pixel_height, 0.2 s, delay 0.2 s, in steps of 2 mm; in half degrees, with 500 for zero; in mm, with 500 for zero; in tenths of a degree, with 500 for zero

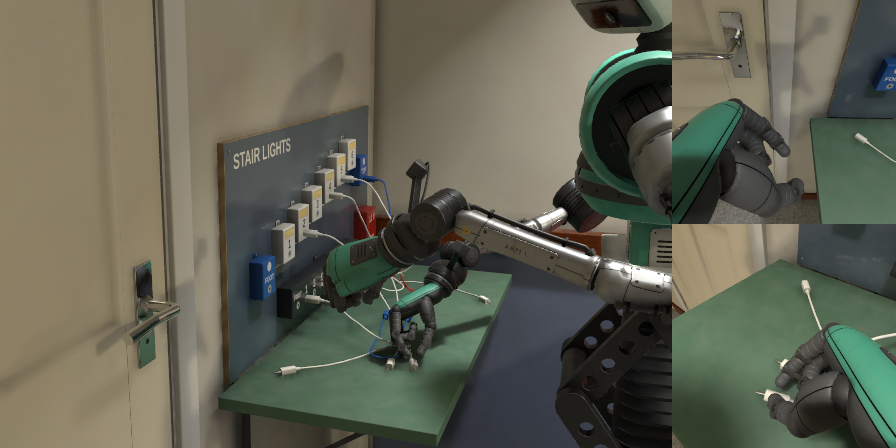R 145 558 1362, 3 81 -59, -100 0 -4, 1, tips 16 35 122, 16 58 124, 7 43 73, -10 40 65, -21 39 59. L 26 358 1078, 2 81 59, 100 0 -2, 14, tips 15 -26 124, 15 -67 126, 7 -43 74, -10 -40 66, -21 -39 60. Base. Camera 1389, 0 23 97, 100 -1 0

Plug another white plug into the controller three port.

R411360406500500500510t500493502i499507502m500500501r500500501l500500501 L352295515500500500499t500500500i500500500m500500500r500499500l501500499 B500500500
